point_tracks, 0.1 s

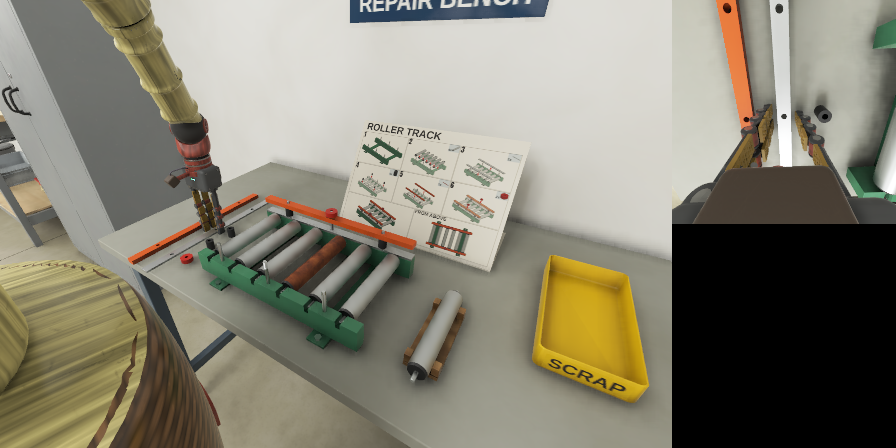R -345 2 926, 3 85 52, 83 27 -48, 36. Camera 498, -3 -85 -52
0: (203.7, 185.3, 0.863)
1: (207.4, 221.1, 0.939)
2: (220.2, 226.5, 0.912)

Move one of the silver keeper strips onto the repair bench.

0: (201.7, 176.8, 0.851)
1: (205.7, 213.7, 0.928)
2: (218.5, 218.9, 0.901)
